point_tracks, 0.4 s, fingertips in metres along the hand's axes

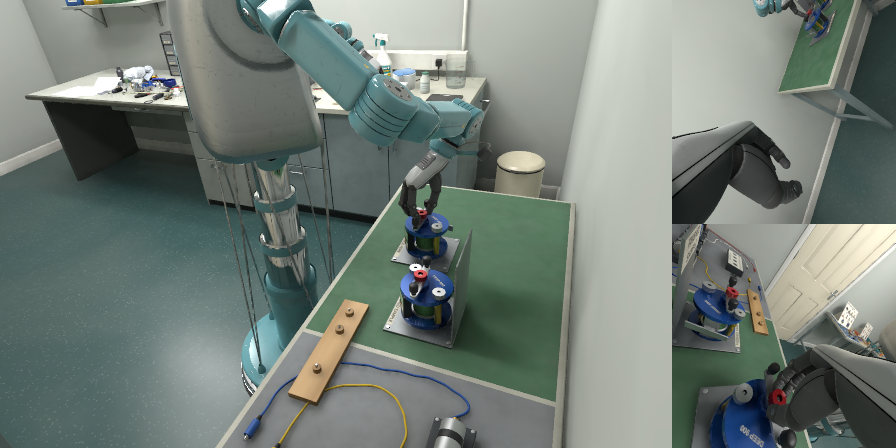R 197 -28 1020, 9 84 53, -93 26 -25, 18, tips 15 29 124, 24 62 125, 7 63 125. L 143 -472 1557, 33 64 69, -69 -33 64, 11, tips 16 -28 124, 16 -65 125, 6 -43 74. Base. Camera 656, -9 -84 -53
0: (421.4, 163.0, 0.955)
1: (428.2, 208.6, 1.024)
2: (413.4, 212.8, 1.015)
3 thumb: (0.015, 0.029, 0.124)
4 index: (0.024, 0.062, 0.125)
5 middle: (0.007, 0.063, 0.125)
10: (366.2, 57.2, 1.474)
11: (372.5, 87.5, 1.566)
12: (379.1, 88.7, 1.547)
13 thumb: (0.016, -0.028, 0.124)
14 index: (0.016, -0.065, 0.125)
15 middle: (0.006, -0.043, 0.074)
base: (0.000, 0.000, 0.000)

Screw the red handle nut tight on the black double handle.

0: (421.3, 163.5, 0.955)
1: (425.0, 210.6, 1.020)
2: (416.4, 211.6, 1.020)
3 thumb: (0.018, 0.054, 0.114)
4 index: (0.022, 0.051, 0.121)
5 middle: (0.006, 0.053, 0.120)
14 index: (0.015, -0.065, 0.125)
